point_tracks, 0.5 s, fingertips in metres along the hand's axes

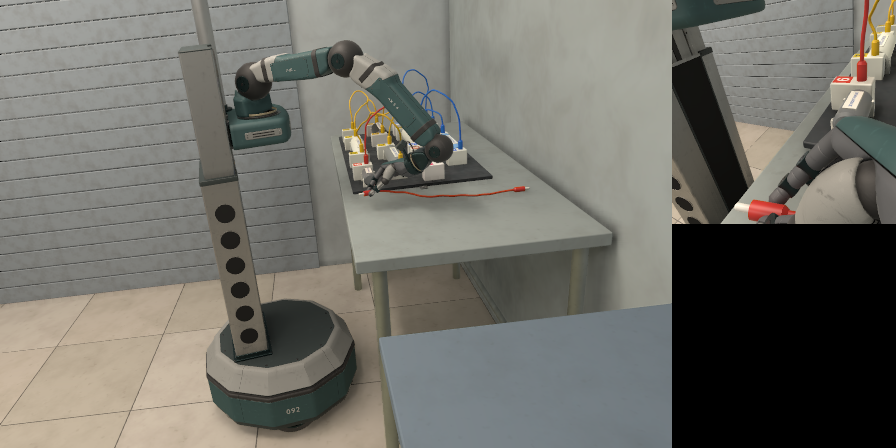R 102 -96 1527, -67 74 10, -22 -32 92, 2, tips 15 35 124, 16 59 126, 7 45 63. Base. Camera 1371, -10 -92 -39
0: (398.3, 159.1, 1.516)
1: (371.3, 191.0, 1.517)
2: (369.1, 188.9, 1.538)
3 thumb: (0.015, 0.035, 0.124)
4 index: (0.016, 0.059, 0.126)
5 middle: (0.007, 0.045, 0.063)
base: (0.000, 0.000, 0.000)

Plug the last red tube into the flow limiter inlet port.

0: (405.0, 108.3, 1.532)
1: (383.3, 141.8, 1.517)
2: (380.8, 141.9, 1.536)
3 thumb: (0.017, 0.048, 0.120)
4 index: (0.018, 0.046, 0.121)
